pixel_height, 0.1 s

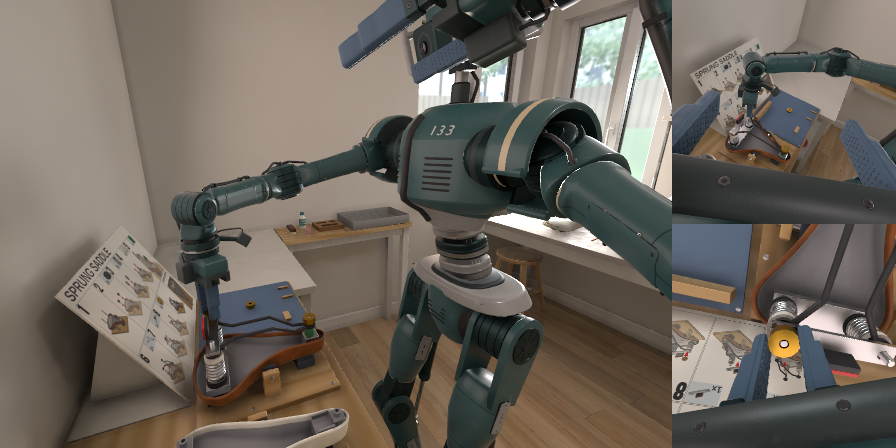R -260 335 560, 0 100 -1, 74 -1 -67, 26. L 59 -69 357, -67 32 67, 71 3 70, 110. Base. Camera 480, -1 28 96, 100 2 0

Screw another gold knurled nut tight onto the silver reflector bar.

R209309145500561499489 L391061549
